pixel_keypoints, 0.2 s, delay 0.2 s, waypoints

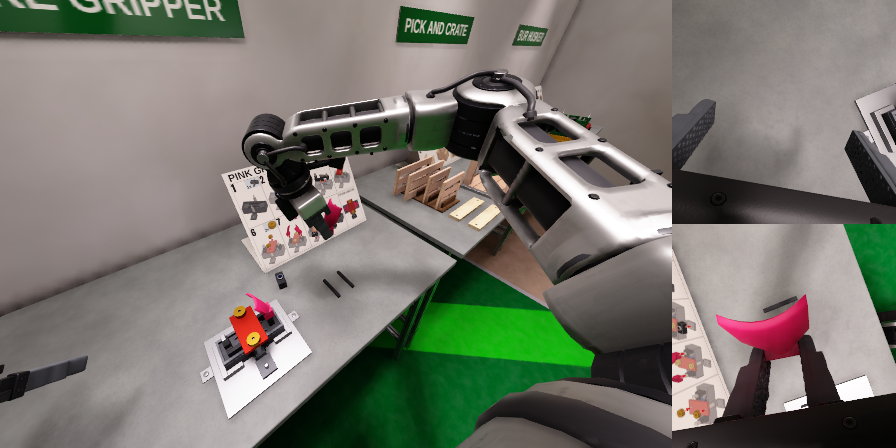R -29 10 472, 33 61 72, 50 53 -69, 25. L -426 202 309, -6 28 96, 100 -6 7, 110. Base. Camera 525, 0 -79 -61

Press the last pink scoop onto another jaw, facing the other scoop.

R399470381438528387441538420 L089787498244709498144722500 B500500500
